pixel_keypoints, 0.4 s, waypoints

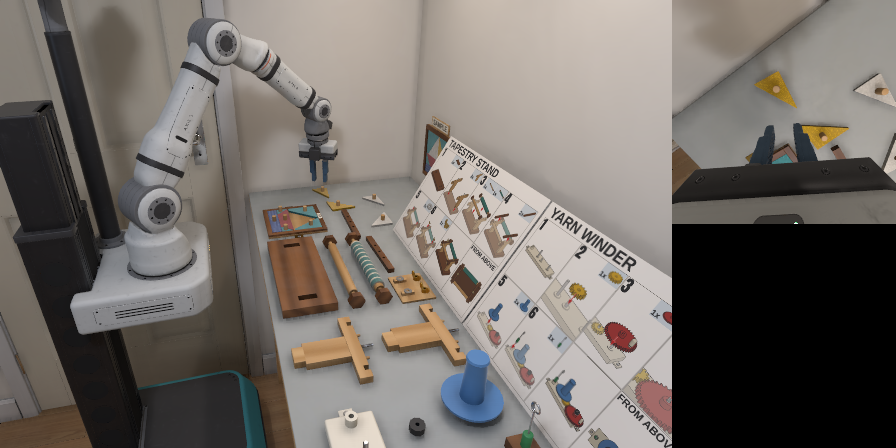R -51 -148 1490, 3 84 54, 97 12 -23, 25. Base. Camera 638, -1 -89 -46

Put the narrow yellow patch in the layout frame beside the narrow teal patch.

R485381545478432539492431548 B500500500
